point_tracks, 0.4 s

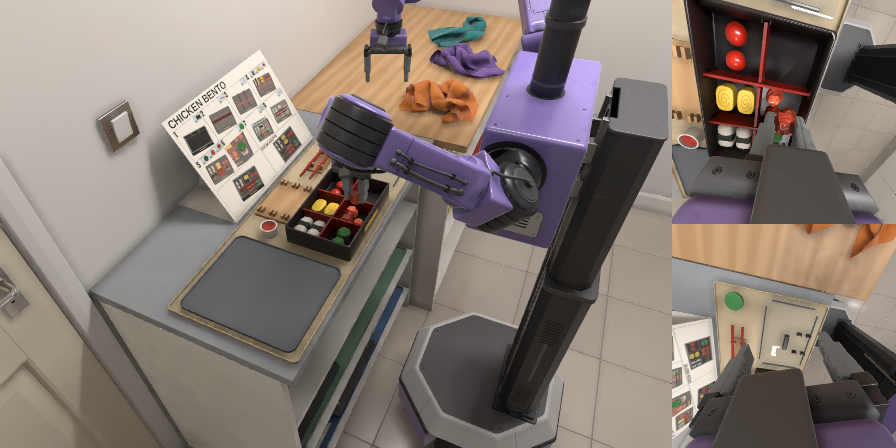R 140 -408 1335, 4 72 69, 100 2 -7, 94. L 48 -70 1164, 7 73 68, 91 24 -35, 28. Base. Camera 850, -4 -72 -69
0: (387.4, 31.6, 1.253)
1: (365.1, 75.1, 1.339)
2: (406.7, 74.8, 1.331)
10: (352.9, 152.3, 1.083)
11: (364.2, 195.9, 1.156)
12: (346.0, 191.6, 1.173)
base: (0.000, 0.000, 0.000)

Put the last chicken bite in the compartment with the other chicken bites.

0: (387.3, 31.5, 1.252)
1: (365.0, 75.0, 1.339)
2: (406.5, 74.8, 1.331)
10: (358.2, 152.0, 1.090)
11: (368.6, 195.2, 1.163)
12: (351.9, 191.1, 1.179)
